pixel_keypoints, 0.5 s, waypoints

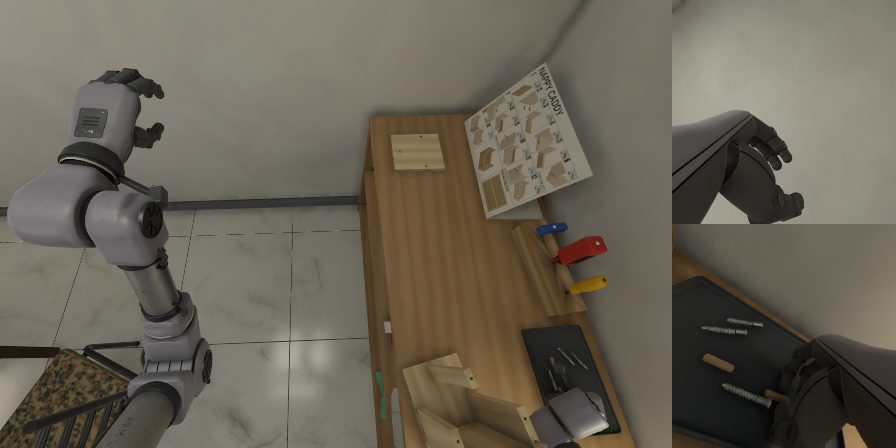R 597 458 775, 0 41 91, 100 9 -4, 6, tips 15 31 108, 22 61 109, 5 43 75, -11 40 66, -27 38 59. L -294 -183 475, -4 -40 92, -9 91 40, 36, tips 15 -21 124, 23 -73 125, 5 -72 125, -13 -73 122, -33 -73 109. Base. Head 0 66. Camera 1675, 0 -41 -91

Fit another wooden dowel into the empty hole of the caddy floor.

R760766501719756501726757501t500506500i500493501m500500500r500500500l500500500 L269337500322359502316299498t500501501i500500500m500500500r500500500l500500500 B500500500
